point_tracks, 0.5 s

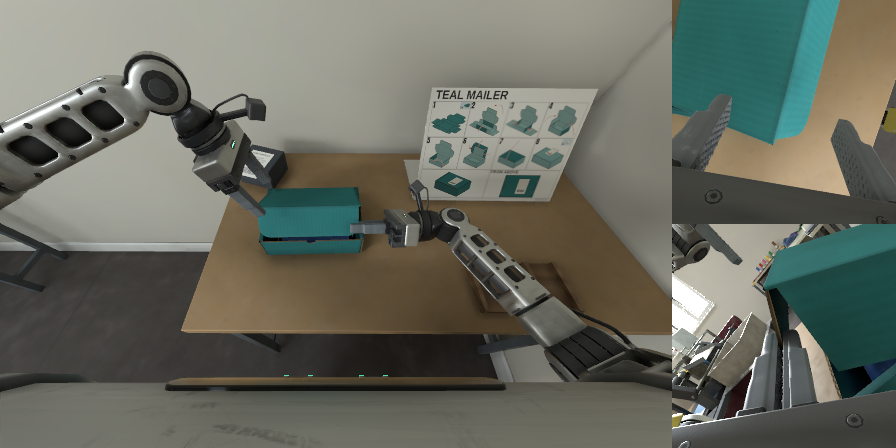R 42 7 489, -100 2 -2, -2 -34 94, 2. L -146 -60 436, 35 55 76, 6 80 -60, 78. Base. Head 0 55. Camera 535, 0 -57 -82
0: (409.0, 225.0, 0.491)
1: (354.9, 228.0, 0.479)
2: (353.8, 224.5, 0.500)
10: (213.0, 141.5, 0.344)
11: (256.2, 211.8, 0.406)
12: (263.3, 175.3, 0.465)
base: (0.000, 0.000, 0.000)
head: (-0.001, 0.961)

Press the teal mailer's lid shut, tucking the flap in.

0: (408.2, 229.9, 0.494)
1: (354.3, 232.8, 0.483)
2: (353.4, 229.4, 0.503)
10: (277.4, 150.4, 0.363)
11: (308.1, 214.9, 0.426)
12: (310.3, 183.7, 0.479)
